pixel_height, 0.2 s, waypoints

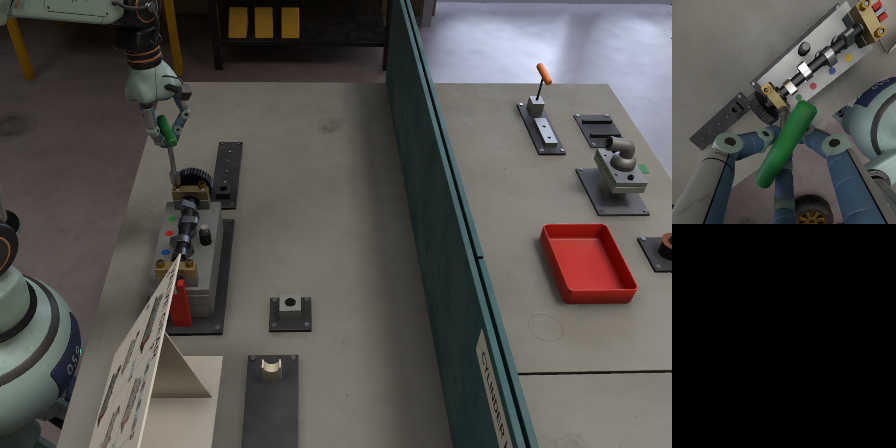R -296 717 1001, 10 99 -8, -92 7 -39, 4, tips 0 -12 147, 9 6 146, -6 4 146. Base. Camera 977, 2 68 73, 100 -3 0

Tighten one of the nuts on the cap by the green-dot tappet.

R165136261500500500496t501514493i489488492m504496498 B500500500
